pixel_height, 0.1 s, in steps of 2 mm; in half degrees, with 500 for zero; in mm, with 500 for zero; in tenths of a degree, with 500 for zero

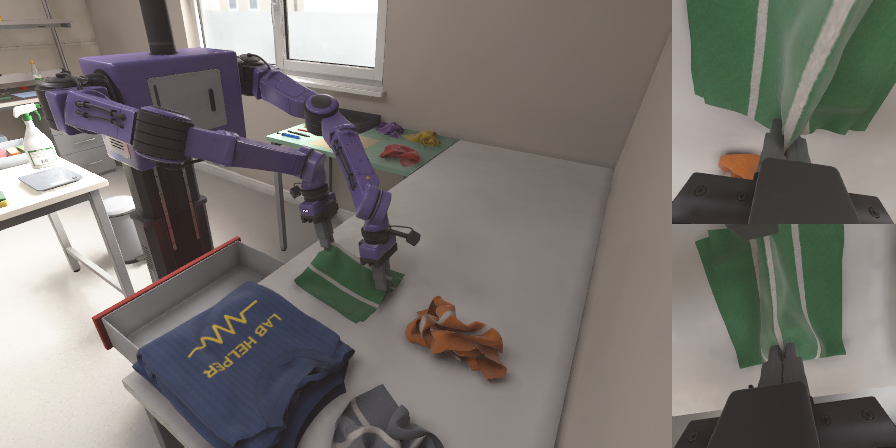R -22 536 825, 21 97 -14, -59 0 -81, 6. L 118 591 722, 16 98 -12, 58 0 81, 7. Base. Camera 1416, 0 50 86, 100 0 0

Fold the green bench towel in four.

R325235448502500503501 L383271430501500501493 B500500500
